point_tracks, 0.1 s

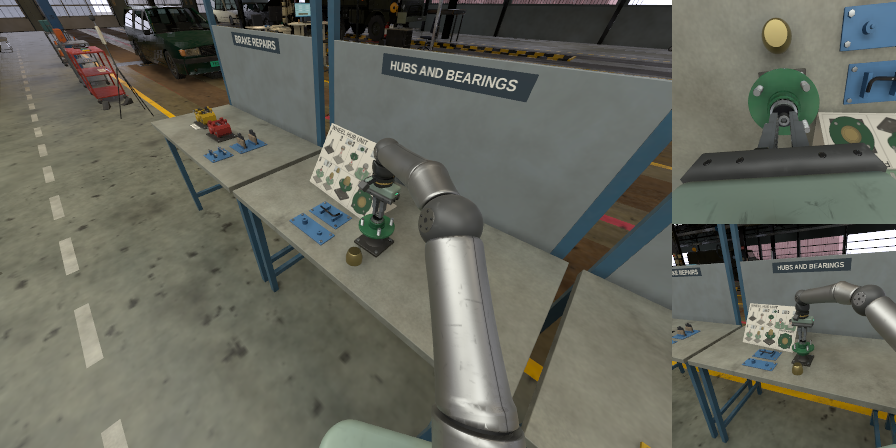R 146 -40 870, 0 75 67, -70 -47 53, 15. Camera 698, 0 -75 -66
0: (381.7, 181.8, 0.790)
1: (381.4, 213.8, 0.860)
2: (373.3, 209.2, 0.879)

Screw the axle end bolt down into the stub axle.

0: (381.6, 181.7, 0.790)
1: (378.6, 213.2, 0.863)
2: (376.1, 209.7, 0.877)
